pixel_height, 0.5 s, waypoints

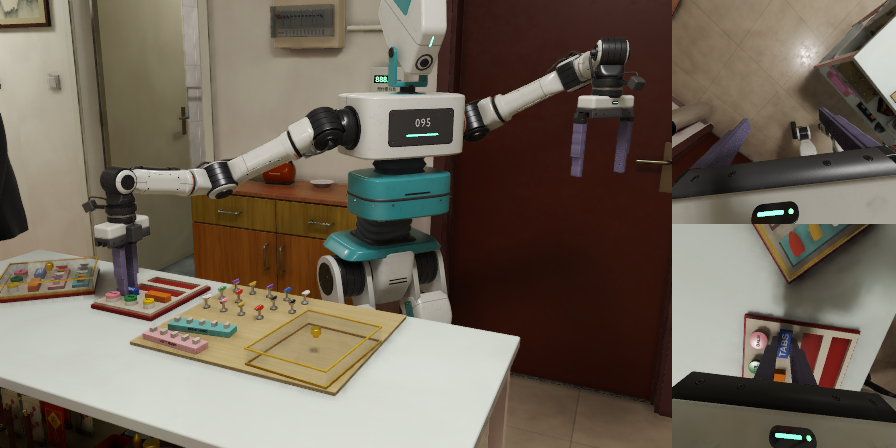R -490 508 1358, 0 100 0, 42 0 91, 20. L 605 225 1388, 0 100 0, -90 0 -44, 128. Base. Camera 538, 0 25 97, 100 0 0

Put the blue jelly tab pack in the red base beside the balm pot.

R127287030500500500515
